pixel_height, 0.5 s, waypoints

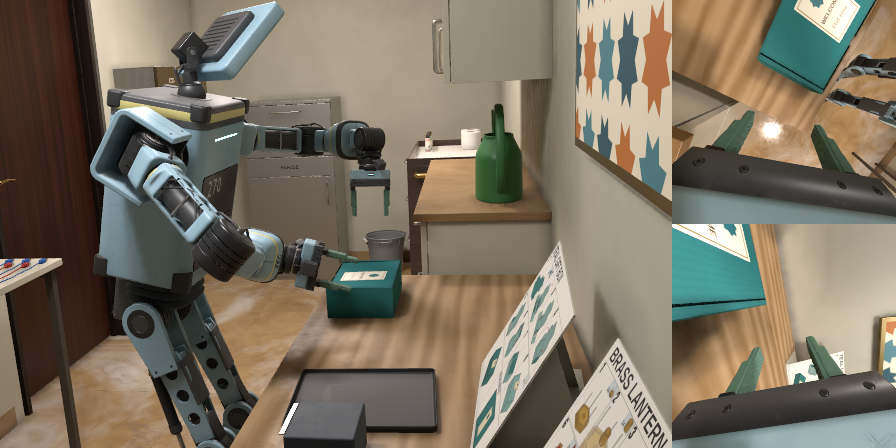R 4 477 1635, 96 28 -6, 28 -96 -1, 60. L 75 408 2019, -4 99 -17, -99 -6 -8, 80. Base. Camera 612, -1 21 98, 100 6 0

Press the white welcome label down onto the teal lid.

done
